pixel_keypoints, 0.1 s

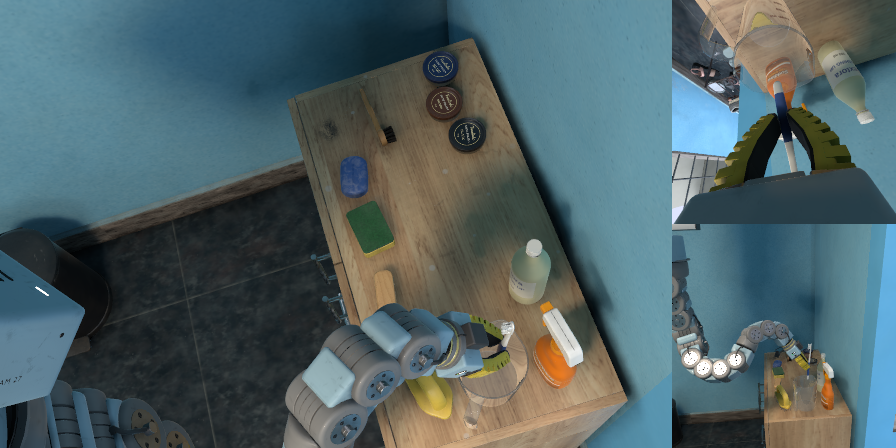R 242 187 1138, 70 16 69, -20 -89 41, 11. Base. Camera 1375, -17 -38 -91

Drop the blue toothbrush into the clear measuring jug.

R612678500661696501656671499
